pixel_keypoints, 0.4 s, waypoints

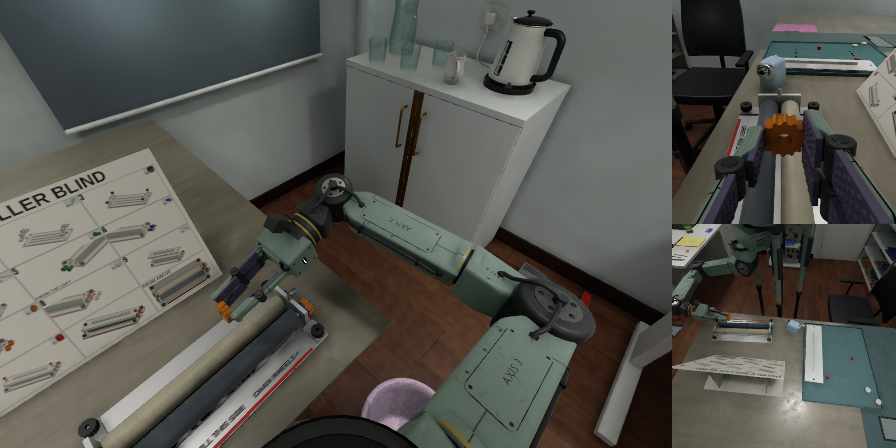R -161 124 510, -65 70 -31, -74 -48 48, 28. Base. Head 2 45. Camera 1347, 0 -71 -70

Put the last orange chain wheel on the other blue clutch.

R494501666457572691450563662 E501500
